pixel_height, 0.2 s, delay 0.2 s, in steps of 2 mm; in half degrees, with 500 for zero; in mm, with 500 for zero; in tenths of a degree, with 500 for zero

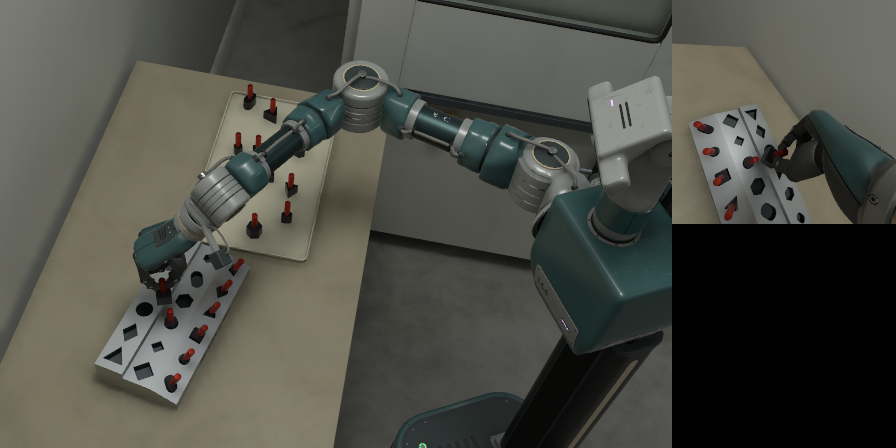R -172 1263 830, 0 100 0, -96 0 -26, 2, tips 15 34 124, 16 57 125, 7 45 65, -10 42 58, -21 41 52. Base. Camera 2213, 8 79 61, 100 -10 0

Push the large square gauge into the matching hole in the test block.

R143333468500480499498t501507498i501493497m500500500r500500500l501500500 B500500500
